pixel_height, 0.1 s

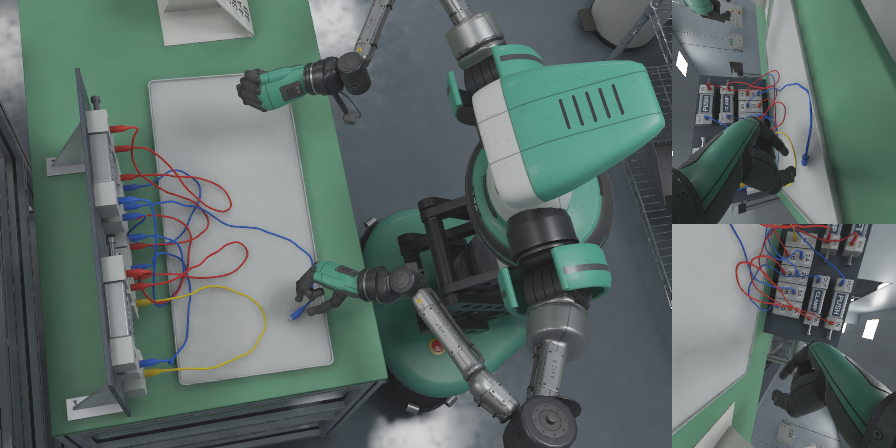R 21 1437 838, -62 53 58, -70 -3 -72, 8, tips 15 31 124, 16 64 125, 7 44 74, -10 40 66, -22 39 59. L 149 1537 434, -52 73 -44, 67 3 -74, 8, tips 15 -30 124, 15 -63 125, 7 -44 74, -9 -40 66, -22 -39 59. Base. Camera 1592, 12 93 36, 99 -13 0

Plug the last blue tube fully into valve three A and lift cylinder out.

R247082155t500499500i500501500m500500499r500500499l500499500 L305303048500500500499t500501500i500500500m500500500r500500500l500500500
